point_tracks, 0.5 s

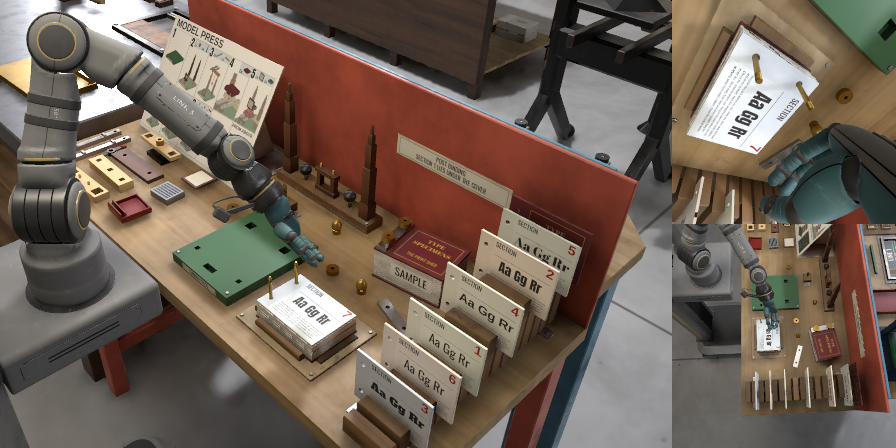R -40 57 1146, 63 64 -44, 25 38 89, 9, tips 12 28 104, 17 50 105, 3 51 105. Base. Camera 1765, 3 -80 -60
0: (269.5, 212.2, 1.200)
1: (308.9, 253.9, 1.133)
2: (313.8, 259.7, 1.160)
3: (0.012, 0.028, 0.104)
4: (0.017, 0.050, 0.105)
5: (0.003, 0.051, 0.105)
base: (0.000, 0.000, 0.000)

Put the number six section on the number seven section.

0: (296.5, 235.1, 1.150)
1: (343.2, 279.8, 1.091)
2: (351.0, 279.2, 1.118)
3: (0.012, 0.029, 0.105)
4: (0.017, 0.050, 0.106)
5: (0.002, 0.051, 0.105)
